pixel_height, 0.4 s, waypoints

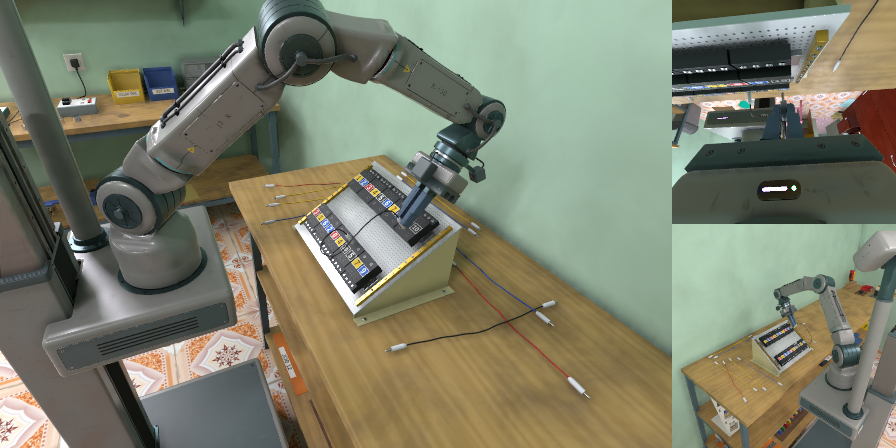R 137 390 618, -53 81 -24, 42 1 -91, 8. Base. Camera 564, 1 55 84, 100 -1 0

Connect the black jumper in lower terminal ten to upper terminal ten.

R405220167499500500492 B500500500
